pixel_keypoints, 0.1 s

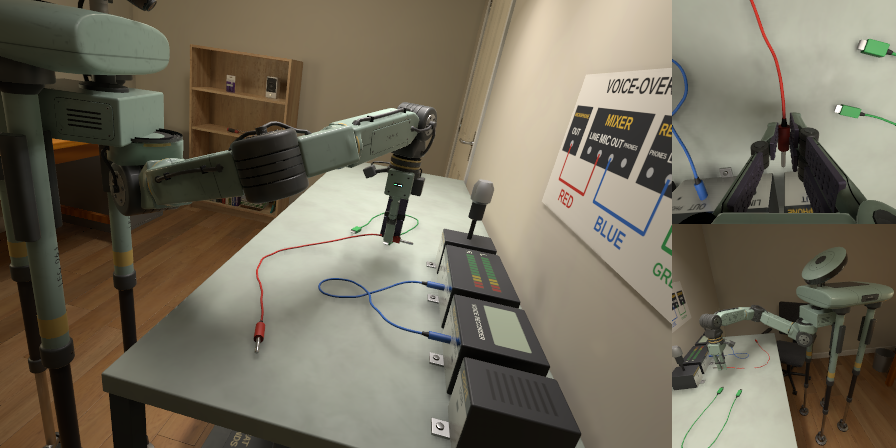R 122 19 869, -15 92 35, 31 -30 90, 14. Base. Camera 381, 14 -92 -36

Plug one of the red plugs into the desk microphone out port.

R577443528566519534566515520 B500500500
